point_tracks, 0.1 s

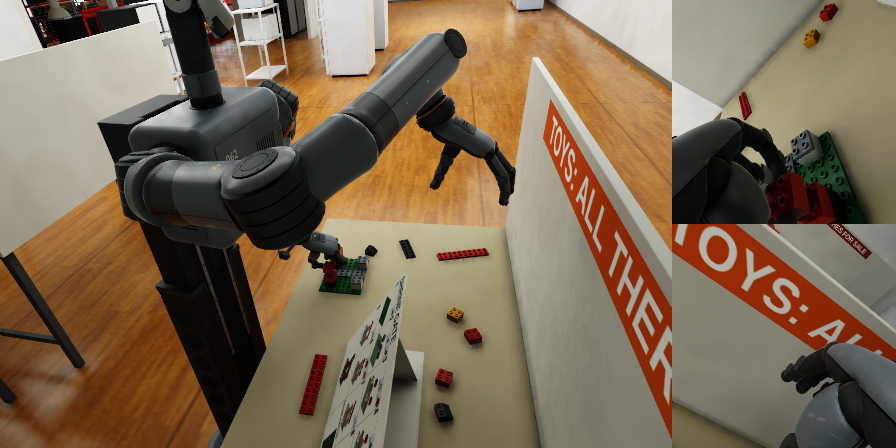R 237 -67 736, 9 83 55, 92 13 -36, 96, tips 17 -13 122, 29 106 123, 6 107 125, -18 107 121. L -18 129 1234, 14 71 69, -99 12 7, 15, tips 17 -25 108, 26 -67 109, 6 -45 63, -13 -42 57. Base. Camera 1606, -9 -83 -55
0: (474.4, 119.8, 0.671)
1: (435.3, 182.0, 0.757)
2: (503.0, 188.5, 0.715)
3: (0.017, -0.013, 0.122)
4: (0.029, 0.106, 0.123)
5: (0.006, 0.107, 0.125)
6: (-0.018, 0.107, 0.121)
10: (322.6, 238.7, 1.150)
11: (323.3, 266.8, 1.235)
12: (334.7, 265.5, 1.232)
13: (0.017, -0.025, 0.108)
14: (0.026, -0.067, 0.109)
15: (0.006, -0.045, 0.063)
16: (-0.013, -0.042, 0.057)
base: (0.000, 0.000, 0.000)

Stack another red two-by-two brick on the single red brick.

10: (322.3, 240.9, 1.153)
11: (325.7, 268.4, 1.237)
12: (332.3, 267.6, 1.235)
13: (0.019, -0.039, 0.102)
14: (0.025, -0.051, 0.101)
